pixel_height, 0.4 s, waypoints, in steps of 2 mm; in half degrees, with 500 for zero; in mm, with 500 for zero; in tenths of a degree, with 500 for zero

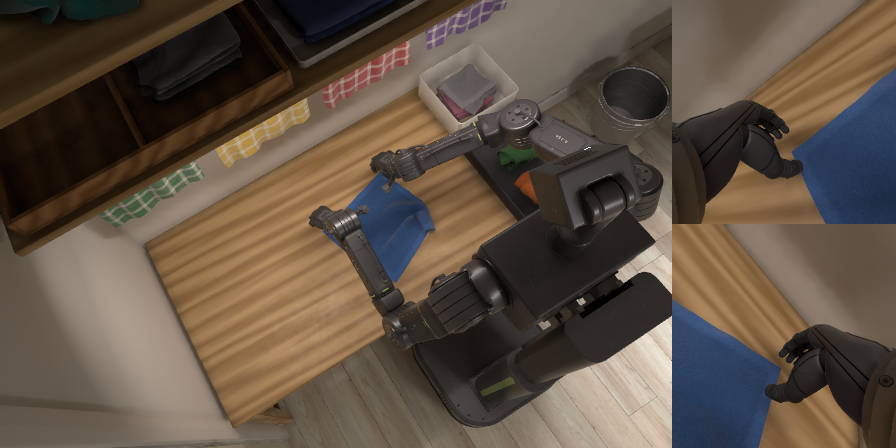R 0 1433 715, 1 100 -2, -66 2 75, 41, tips 12 12 104, 18 66 105, 3 66 105, -10 67 102, -23 68 92. L -159 1433 564, 1 100 -2, 72 -2 -70, 41, tips 12 -12 105, 18 -66 105, 3 -66 105, -11 -67 102, -23 -69 92. Base. Camera 2288, -9 93 36, 100 10 0

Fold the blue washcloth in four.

R382174427500500500500t500500500i500500500r500500500l500500500 L329222427500500500501t500501500i500500500m500500500r500500500l500500500
